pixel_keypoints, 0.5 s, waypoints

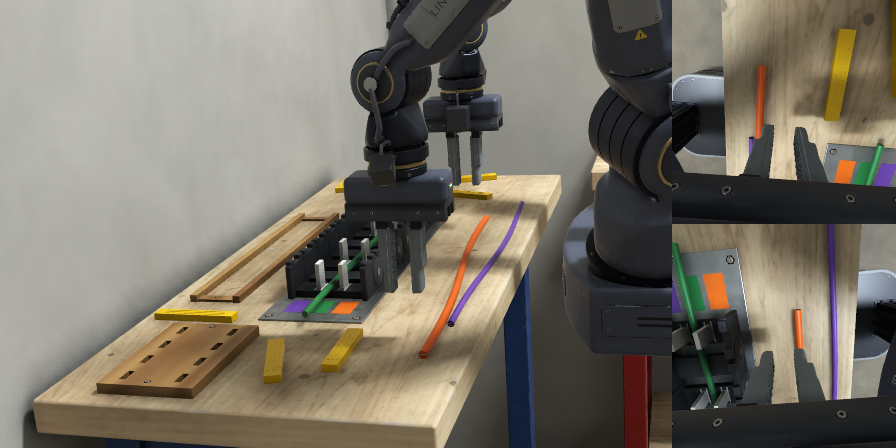R 197 -72 1579, 9 96 26, 95 0 -32, 19. L 76 62 1152, 8 96 25, -95 0 31, 20. Base. Camera 421, -8 -96 -25

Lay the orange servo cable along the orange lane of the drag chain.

R637336492629454491654454491 L585445481575605481609607481 B500500500
